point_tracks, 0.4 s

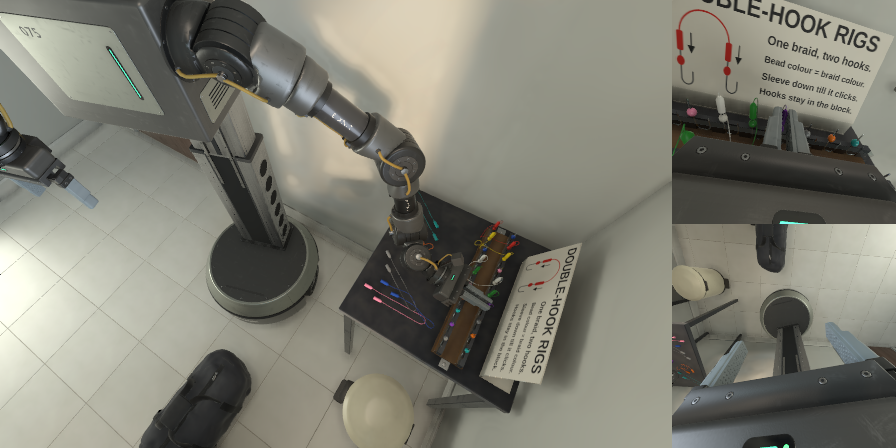R -519 -55 622, 3 49 87, -97 -21 15, 110. L 381 203 838, 83 54 -11, -54 74 -41, 8. Base. Camera 1689, -3 -49 -87
0: (4.5, 150.8, 0.518)
1: (91.0, 200.8, 0.613)
2: (33.1, 187.6, 0.632)
10: (443.2, 276.0, 0.851)
11: (482.1, 306.8, 0.832)
12: (485.9, 297.7, 0.843)
base: (0.000, 0.000, 0.000)

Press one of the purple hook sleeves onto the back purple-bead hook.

0: (4.9, 150.9, 0.518)
1: (91.2, 200.9, 0.613)
2: (33.4, 187.7, 0.632)
10: (443.7, 275.8, 0.851)
11: (482.0, 308.3, 0.829)
12: (487.1, 295.9, 0.845)
